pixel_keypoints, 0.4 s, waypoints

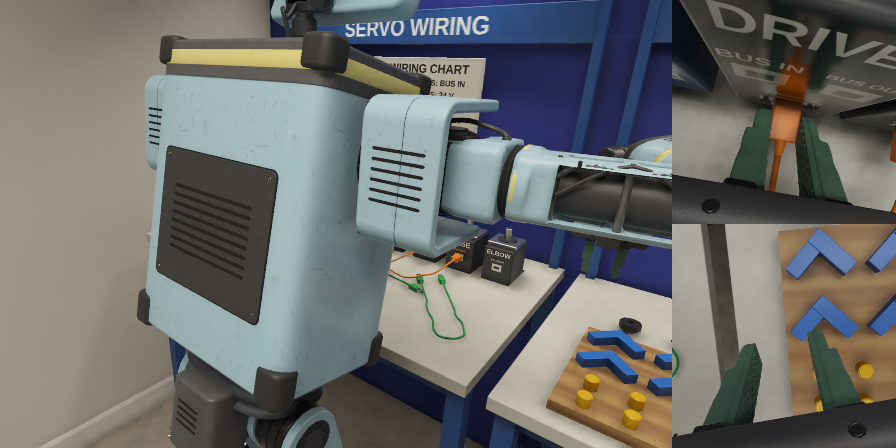R 482 79 822, 14 81 57, 85 20 -49, 36. L 6 -12 1528, 32 67 67, 76 23 -60, 20. Base. Camera 566, 2 -94 -34

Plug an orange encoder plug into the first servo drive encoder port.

R776483503744557502779568502 L488457499502495504498493496 B500500500
